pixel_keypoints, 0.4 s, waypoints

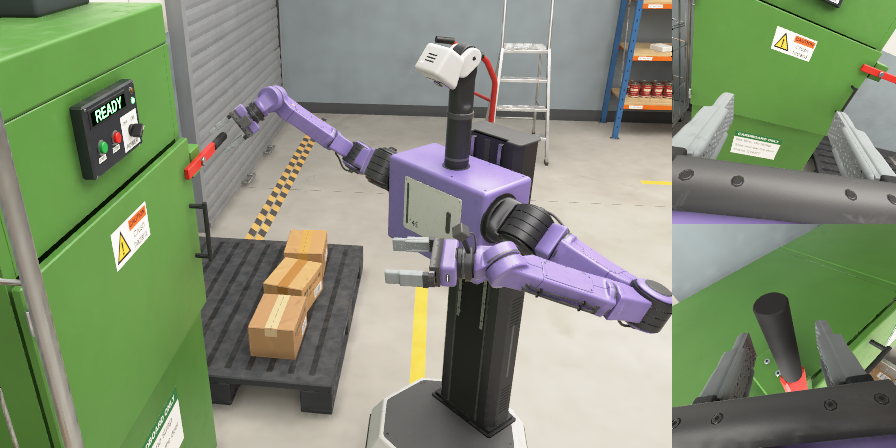R -362 -262 2010, -79 61 2, 59 76 27, 60. L 118 72 1284, -97 -3 25, 22 -57 79, 94. Camera 1710, -1 -90 -44

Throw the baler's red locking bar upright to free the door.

R408344500370364500386395500 L618556500
